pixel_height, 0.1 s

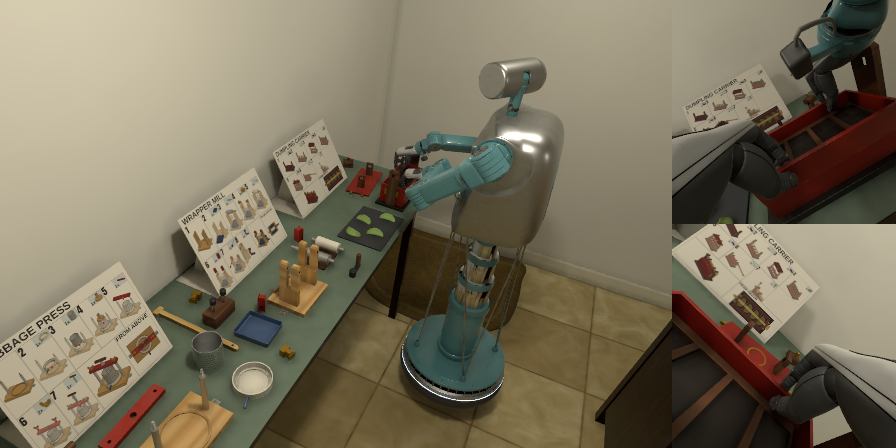R 362 1085 2072, -17 98 10, -87 -19 45, 0, tips 16 38 124, 17 53 126, 6 45 62. L 393 1086 1904, -6 95 31, 90 19 -40, 1, tips 15 -39 124, 20 -54 125, 4 -55 125. Base. Camera 1175, 4 56 83, 100 -7 0

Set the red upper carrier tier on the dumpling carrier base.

R397168088500500500501t502517494i503481491m500500500 L408187089500500500499t504484494i500511495m500507497 B500500500
